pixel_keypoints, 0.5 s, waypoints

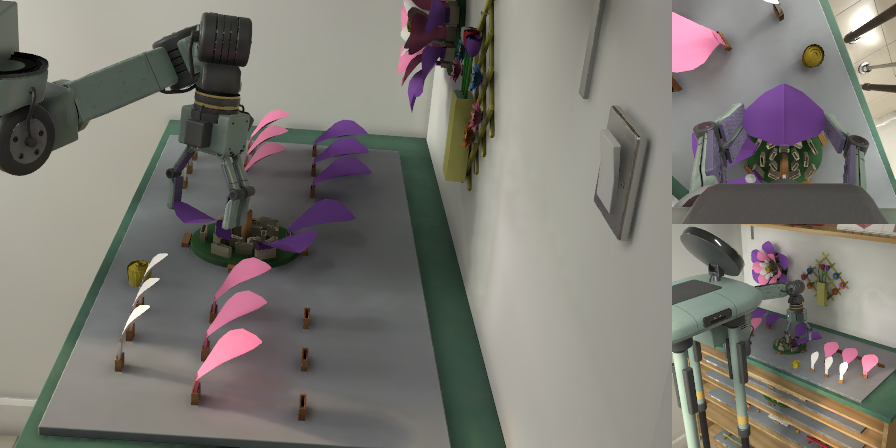R -189 -19 1528, -15 95 27, -86 -26 44, 94. Base. Camera 695, 8 -92 -39

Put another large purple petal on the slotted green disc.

R375374502397509503336480502 B500500500
